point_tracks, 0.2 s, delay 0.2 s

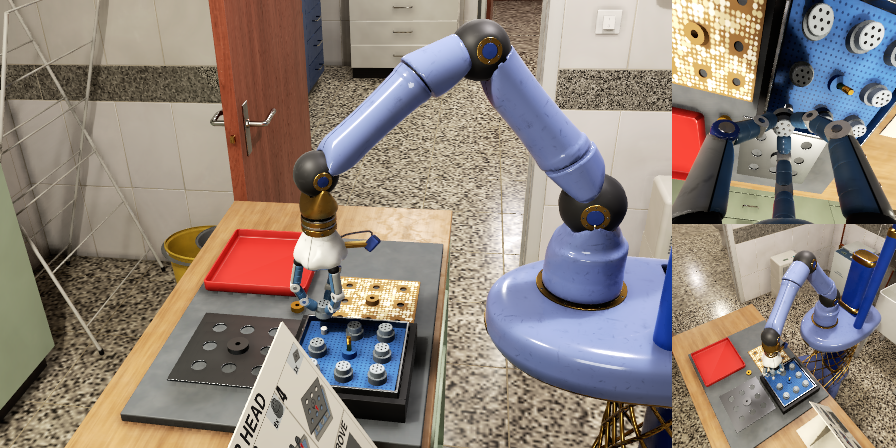R -22 139 1258, 4 88 48, -44 45 -78, 19, tips 0 -18 146, 15 8 147, -15 9 146. Base. Camera 841, -5 -88 -48
0: (319.2, 243.1, 1.200)
1: (327.5, 295.6, 1.273)
2: (317.6, 307.3, 1.243)
3: (0.000, -0.018, 0.146)
4: (0.015, 0.008, 0.147)
5: (-0.015, 0.009, 0.146)
base: (0.000, 0.000, 0.000)

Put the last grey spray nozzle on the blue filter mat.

0: (318.8, 247.5, 1.197)
1: (324.9, 302.3, 1.264)
2: (318.8, 309.6, 1.245)
3: (0.000, -0.010, 0.143)
4: (0.004, 0.002, 0.141)
5: (-0.004, 0.003, 0.141)
